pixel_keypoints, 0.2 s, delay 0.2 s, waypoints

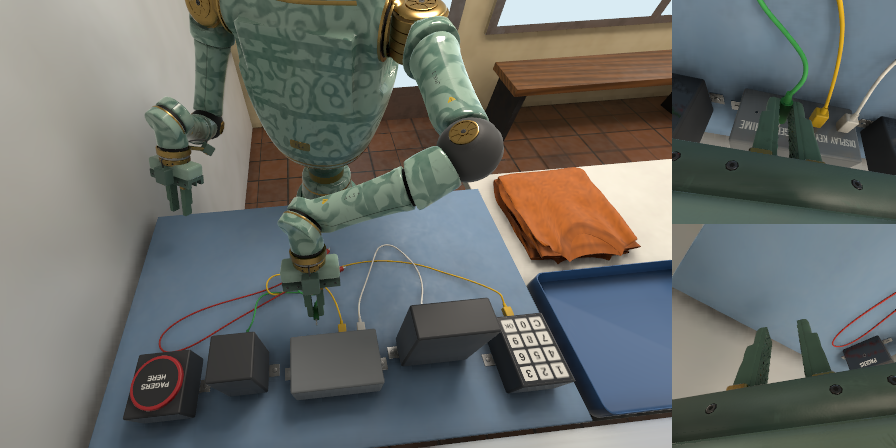R -376 -39 763, -14 85 50, 92 31 -26, 28. L -43 179 660, 7 88 48, 99 -10 3, 11. Base. Camera 709, -2 -59 -80

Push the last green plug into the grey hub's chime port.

R339404500 L460580500471642511461643511 B500500500
